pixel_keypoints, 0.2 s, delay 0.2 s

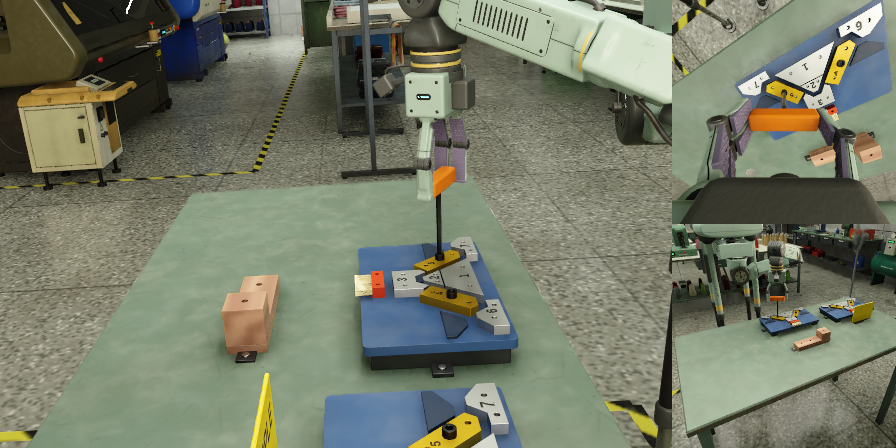R 137 -58 959, 7 93 35, -48 34 -81, 79. Base. Camera 446, -7 -94 -34

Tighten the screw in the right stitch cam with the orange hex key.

R598288496601410497600438496 B500500500
